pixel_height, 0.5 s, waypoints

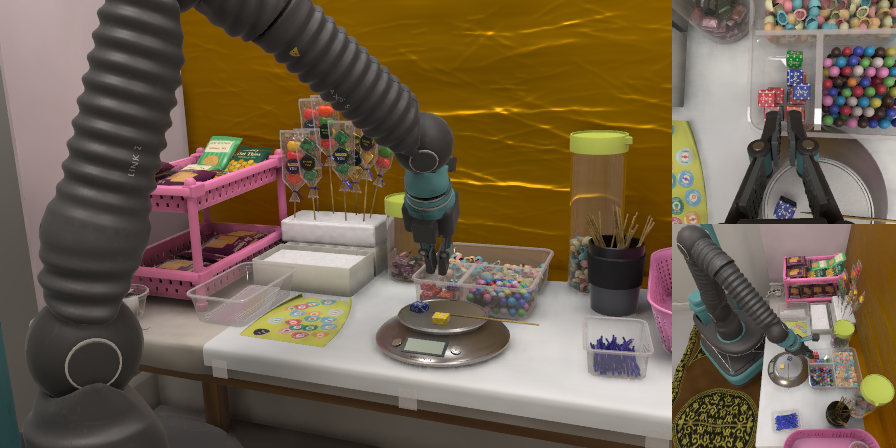R 136 340 1081, 13 85 50, 93 6 -35, 6. Camera 418, -1 24 97, 100 5 0

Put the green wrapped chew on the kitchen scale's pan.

R436250077490507496494
